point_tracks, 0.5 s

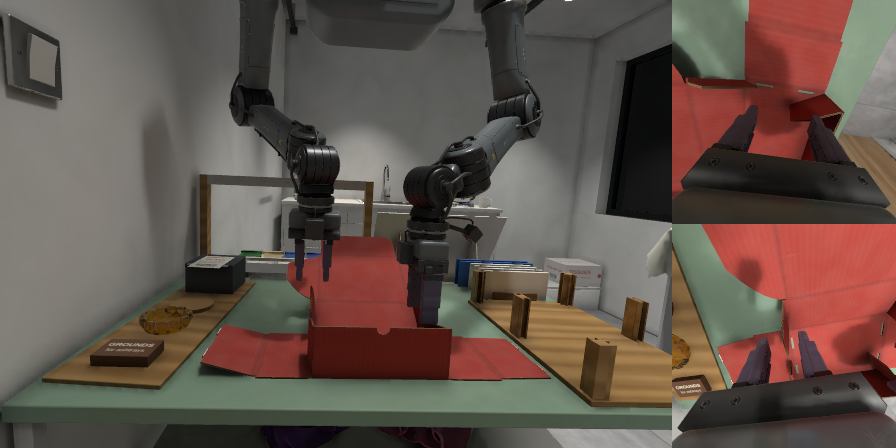R -45 95 679, -5 98 20, 100 4 6, 40. L 148 145 604, -4 99 10, 4 10 -99, 71. Base. Camera 1100, 4 -99 -12
0: (314.2, 211.3, 0.655)
1: (296.3, 271.6, 0.678)
2: (327.2, 272.6, 0.681)
10: (425.4, 238.2, 0.592)
11: (428.6, 316.6, 0.559)
12: (413.6, 298.5, 0.650)
base: (0.000, 0.000, 0.000)

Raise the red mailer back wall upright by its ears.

0: (314.5, 231.3, 0.665)
1: (297.0, 290.1, 0.687)
2: (327.5, 291.0, 0.691)
10: (427.1, 243.1, 0.590)
11: (430.4, 322.0, 0.560)
12: (415.0, 302.0, 0.651)
